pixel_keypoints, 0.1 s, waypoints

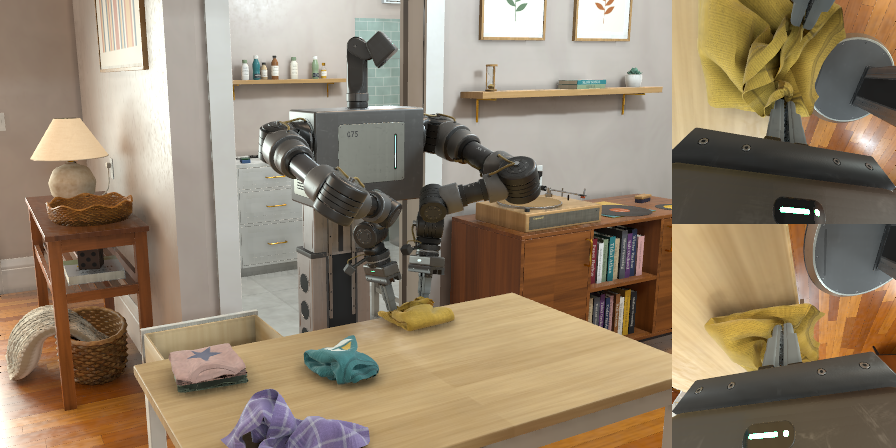R 149 220 1900, 27 95 15, -45 -1 89, 2. L 241 209 1950, -9 100 -3, -45 -1 89, 3. Base. Camera 1445, -1 -98 -21

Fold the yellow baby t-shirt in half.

R542558500555621502553619498 L589547500582610502589612498 B500500500
